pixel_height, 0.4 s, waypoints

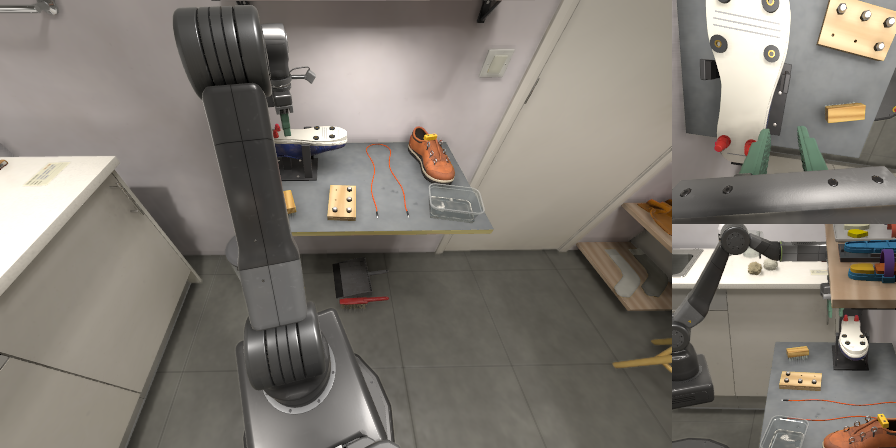R -154 405 746, 0 100 1, 27 0 -96, 31. Camera 608, 0 75 66, 100 0 0

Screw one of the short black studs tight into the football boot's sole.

R316144201499444500500
